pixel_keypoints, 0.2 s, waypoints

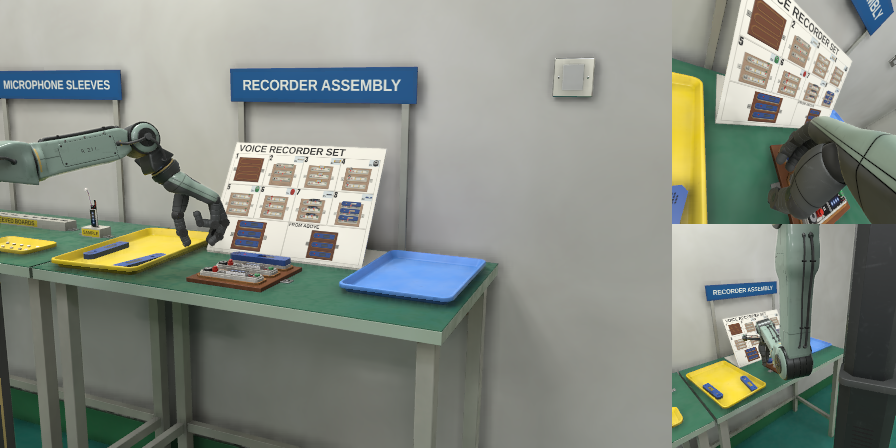R -317 32 1519, -1 98 20, 92 -7 39, 36, tips 19 28 149, 31 84 150, 8 84 150, -13 48 79. Base. Camera 399, 1 -98 -19

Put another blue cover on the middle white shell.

R334443500324519506348519493t500500500i500500500m500500500r500501500 B500500500
